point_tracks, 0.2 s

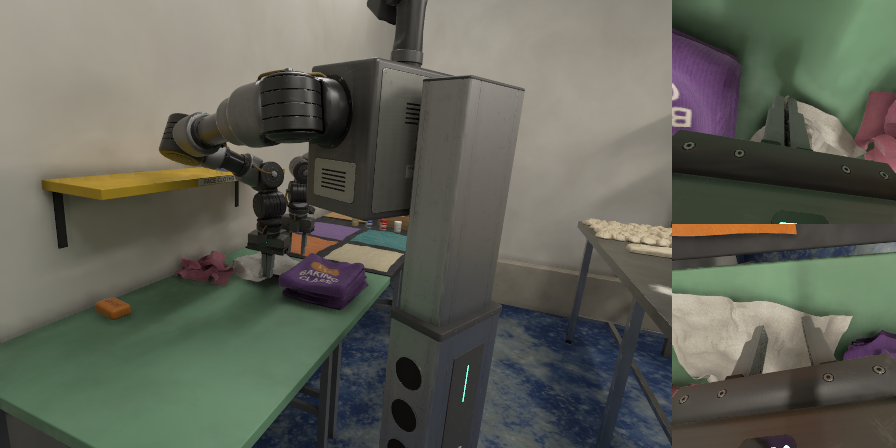R -142 91 1377, -9 97 24, 96 14 -22, 42. L -201 144 1143, -8 95 31, -96 -16 25, 3. Base. Camera 467, 6 -97 -23
0: (297.1, 215.8, 1.348)
1: (286.8, 247.4, 1.384)
2: (303.1, 250.1, 1.370)
10: (267.8, 233.5, 1.106)
11: (263.2, 271.1, 1.146)
12: (270.2, 272.6, 1.141)
base: (0.000, 0.000, 0.000)

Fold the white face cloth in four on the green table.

0: (298.1, 222.0, 1.335)
1: (285.8, 252.7, 1.373)
2: (302.4, 256.4, 1.362)
10: (267.8, 233.5, 1.106)
11: (263.5, 271.2, 1.146)
12: (270.0, 272.5, 1.141)
